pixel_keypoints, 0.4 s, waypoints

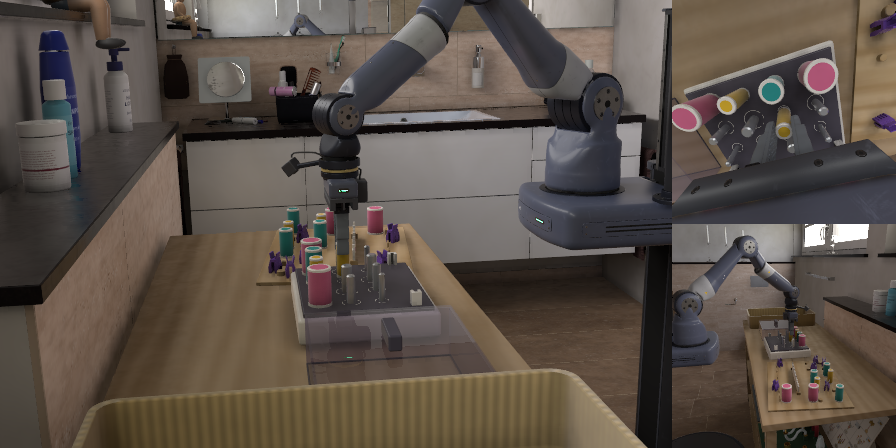R 10 37 1397, 3 97 23, -10 -23 97, 22. Base. Camera 1256, -3 -97 -23

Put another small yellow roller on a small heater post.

R503436502506542504504534500 B500500500
